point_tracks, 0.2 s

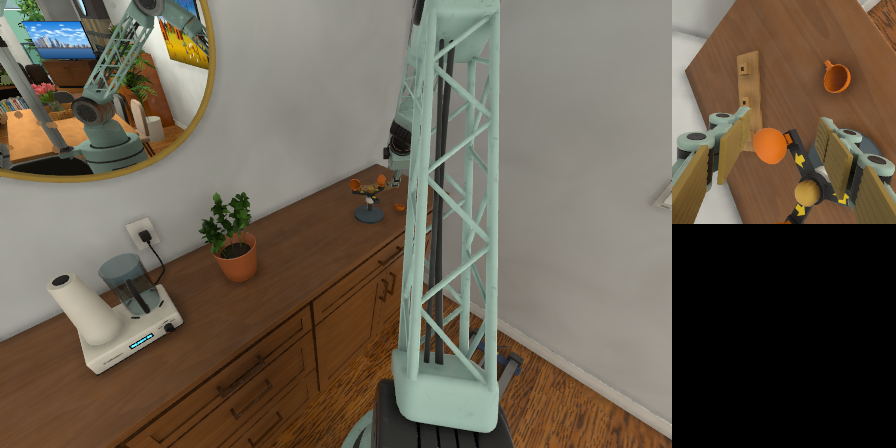R 247 -213 1208, 6 27 96, 3 96 -27, 70. Camera 778, 0 -79 -61
0: (396.2, 160.5, 1.093)
1: (391.0, 164.6, 1.220)
2: (392.8, 183.5, 1.195)

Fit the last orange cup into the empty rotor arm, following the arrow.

0: (400.1, 161.7, 1.103)
1: (392.6, 166.3, 1.230)
2: (397.9, 184.6, 1.204)
